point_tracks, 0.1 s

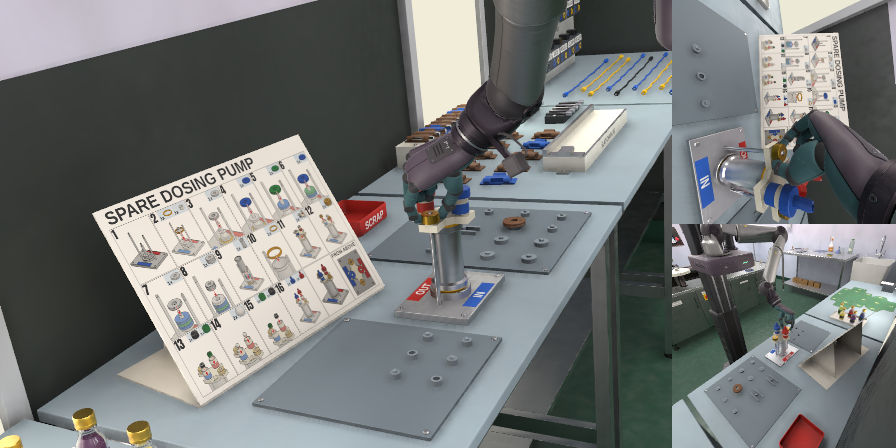R 141 -15 1238, 5 66 75, -98 17 -8, 11, tips 14 28 124, 15 65 125, 6 43 69, -10 40 61, -21 39 55. Base. Camera 1369, -13 -94 -32
0: (432.0, 156.3, 1.148)
1: (438.6, 211.6, 1.240)
2: (418.4, 215.0, 1.237)
3: (0.014, 0.028, 0.124)
4: (0.015, 0.065, 0.125)
5: (0.006, 0.043, 0.069)
6: (-0.010, 0.040, 0.061)
7: (-0.021, 0.039, 0.055)
base: (0.000, 0.000, 0.000)

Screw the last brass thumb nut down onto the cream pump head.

0: (406.4, 158.4, 1.154)
1: (434.7, 213.2, 1.233)
2: (422.3, 212.8, 1.242)
3: (0.016, 0.040, 0.121)
4: (0.017, 0.052, 0.121)
5: (0.006, 0.043, 0.067)
6: (-0.010, 0.040, 0.058)
7: (-0.021, 0.039, 0.053)
base: (0.000, 0.000, -0.001)
